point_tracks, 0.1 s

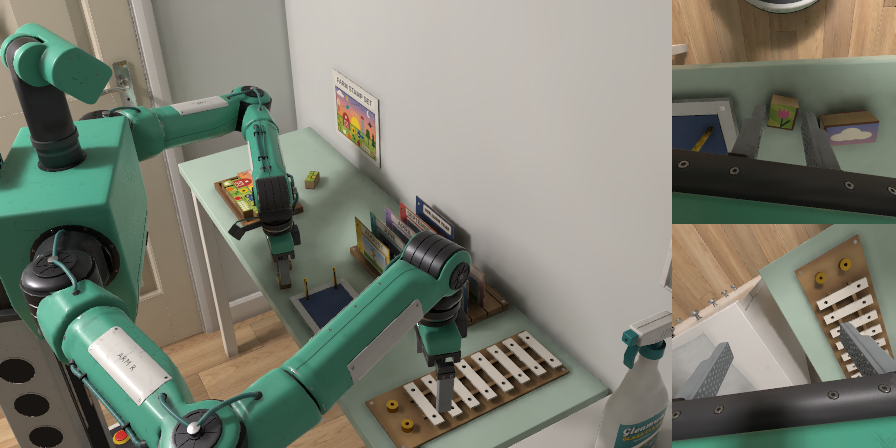R 145 223 1046, 6 82 57, -15 -55 82, 110. L -118 109 1567, 6 83 56, -25 -53 81, 37. Base. Camera 1004, -6 -82 -57
0: (433.4, 312.0, 0.978)
1: (443.8, 405.3, 0.993)
2: (420.7, 342.0, 1.100)
10: (276.6, 227.7, 1.500)
11: (280.1, 264.3, 1.590)
12: (284.8, 279.3, 1.544)
base: (0.000, 0.000, 0.000)

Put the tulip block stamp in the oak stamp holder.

0: (433.2, 311.7, 0.979)
1: (443.6, 405.1, 0.993)
2: (420.5, 341.8, 1.100)
10: (276.4, 228.6, 1.501)
11: (281.0, 267.6, 1.584)
12: (284.2, 277.8, 1.552)
